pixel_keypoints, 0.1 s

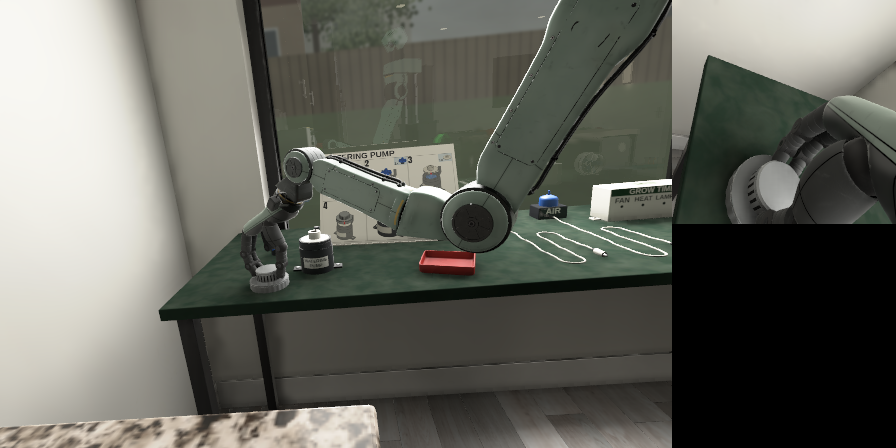R -157 103 804, 9 97 25, -86 -5 51, 48, tips 20 20 149, 32 88 150, 8 88 150, -14 52 68. Base. Camera 1104, -9 -96 -25

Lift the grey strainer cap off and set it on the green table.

R424490500444568498420562502t500500500i500501500m500502500r500500500 B500500500
